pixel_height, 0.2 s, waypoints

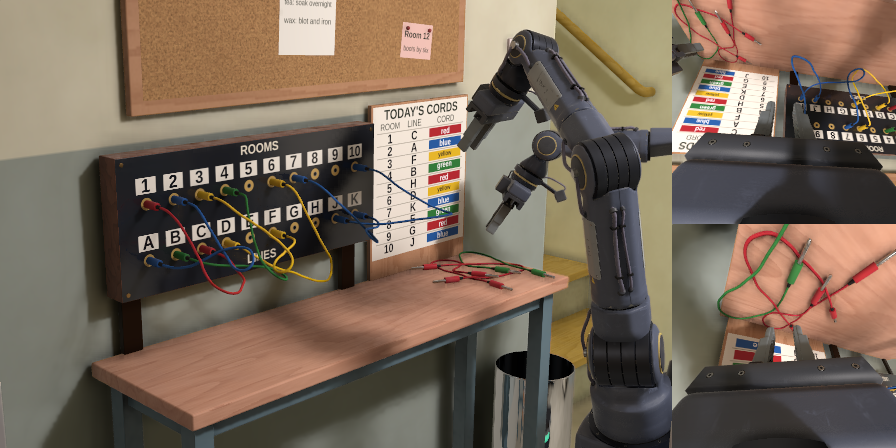R 357 527 2121, -52 85 7, -15 -1 -99, 26. L 260 292 1845, -44 81 38, -66 -1 -75, 26. Base. Camera 630, 0 24 97, 100 0 0

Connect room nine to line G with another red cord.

R483222098502490515505 L477162297501484502500 B501500500
